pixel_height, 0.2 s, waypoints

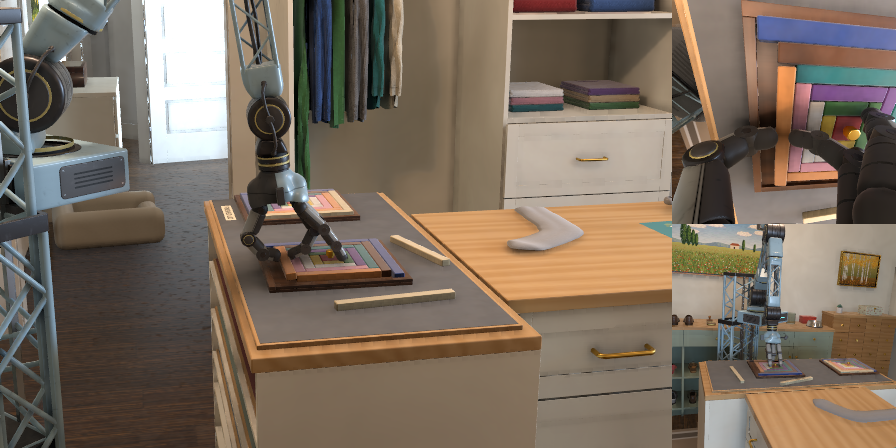R -98 540 1755, 10 100 2, 98 -10 18, 12, tips 0 -20 158, 30 106 171, 0 16 160, -30 106 171. Base. Camera 575, 0 26 97, 100 0 0

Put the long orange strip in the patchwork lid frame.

R285259032500500500488t500503498i500500500m500497499r500500500 B500500500
